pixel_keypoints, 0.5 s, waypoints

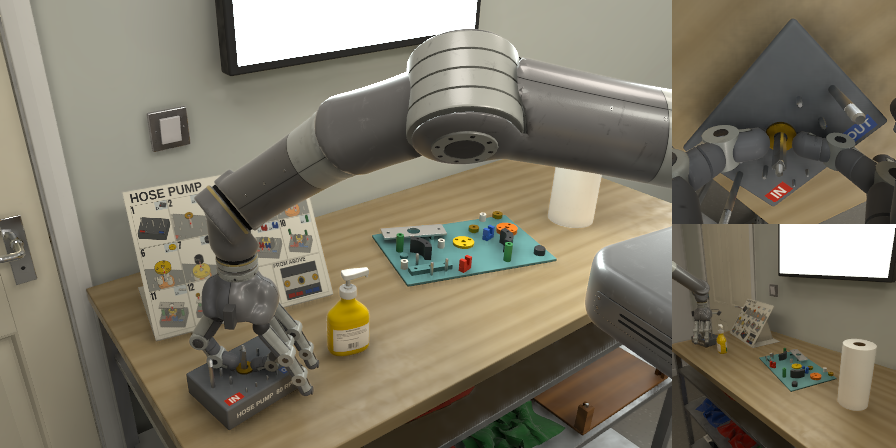R -140 224 1003, 1 89 47, 99 5 -11, 18, tips 0 -24 158, 30 99 175, 0 17 160, -30 98 175. Base. Camera 1535, -1 -89 -46

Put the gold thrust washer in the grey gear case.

R405617499397709500423712499t500498500i500500500m500502500r500500500 B500500500
